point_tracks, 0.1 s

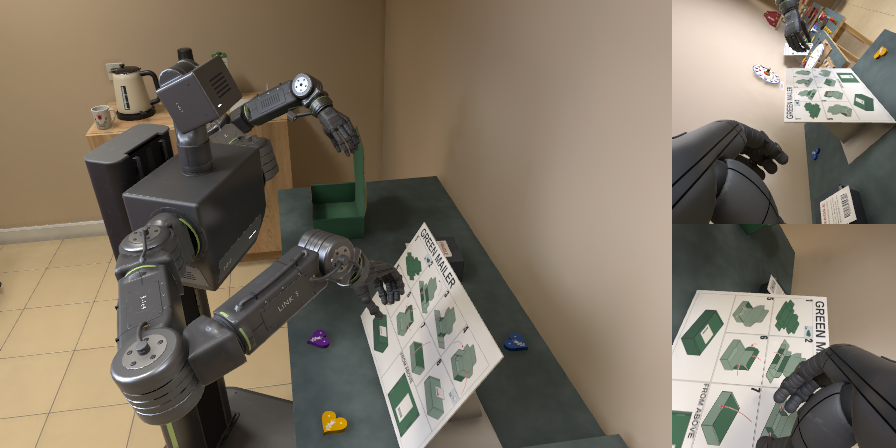R 84 149 950, 43 84 33, 38 -49 78, 30, tips 13 18 104, 17 60 105, 3 60 105, -10 61 102, -23 62 92. L 20 -198 1394, 43 83 36, -34 -23 91, 65, tips 13 -1 105, 18 -78 105, 3 -78 105, -11 -78 102, -23 -79 90. Base. Camera 1662, -3 -85 -53
0: (353.9, 250.5, 0.911)
1: (377.0, 313.5, 0.931)
2: (385.4, 296.7, 0.970)
3: (0.013, 0.018, 0.104)
4: (0.017, 0.060, 0.105)
5: (0.003, 0.060, 0.105)
6: (-0.010, 0.061, 0.102)
7: (-0.023, 0.062, 0.092)
10: (322.8, 108.4, 1.351)
11: (336.9, 147.6, 1.433)
12: (348.1, 150.7, 1.356)
13: (0.013, -0.001, 0.105)
14: (0.018, -0.078, 0.105)
15: (0.003, -0.078, 0.105)
16: (-0.011, -0.078, 0.102)
17: (-0.023, -0.079, 0.090)
base: (0.000, 0.000, 0.000)

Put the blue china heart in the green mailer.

0: (353.9, 250.5, 0.911)
1: (376.9, 313.5, 0.931)
2: (385.3, 296.6, 0.970)
3: (0.013, 0.018, 0.105)
10: (322.6, 108.4, 1.351)
11: (336.8, 147.6, 1.433)
12: (348.0, 150.6, 1.356)
17: (-0.023, -0.078, 0.091)
base: (-0.004, 0.007, -0.109)
